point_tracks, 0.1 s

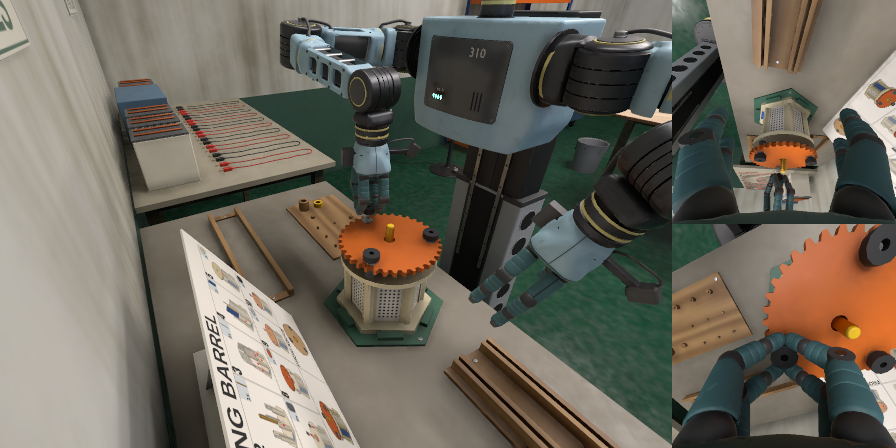R 64 -35 676, 1 84 54, 16 53 -83, 0, tips 19 -5 129, 19 8 129, -19 7 129, -19 -7 129. L 246 82 468, -26 59 76, -76 35 -54, 112, tips 19 66 131, 19 -66 131, -19 -66 131, -19 66 131. Base. Camera 538, -1 -84 -54
0: (370.0, 147.5, 0.611)
1: (365.8, 203.1, 0.684)
2: (368.2, 208.0, 0.667)
3: (0.019, -0.005, 0.129)
4: (0.019, 0.008, 0.129)
5: (-0.019, 0.007, 0.129)
6: (-0.019, -0.007, 0.129)
10: (585.1, 232.8, 0.377)
11: (488.4, 305.4, 0.432)
12: (534.5, 262.4, 0.504)
13: (0.019, 0.066, 0.131)
14: (0.019, -0.066, 0.131)
15: (-0.019, -0.066, 0.131)
16: (-0.019, 0.066, 0.131)
base: (0.000, 0.000, 0.000)

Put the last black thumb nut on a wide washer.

0: (369.9, 148.2, 0.613)
1: (365.7, 203.6, 0.686)
2: (368.1, 208.5, 0.669)
3: (0.019, -0.002, 0.127)
4: (0.019, 0.002, 0.127)
5: (-0.019, 0.000, 0.126)
6: (-0.019, 0.000, 0.126)
10: (584.9, 232.6, 0.377)
11: (488.2, 305.3, 0.433)
12: (534.4, 262.2, 0.504)
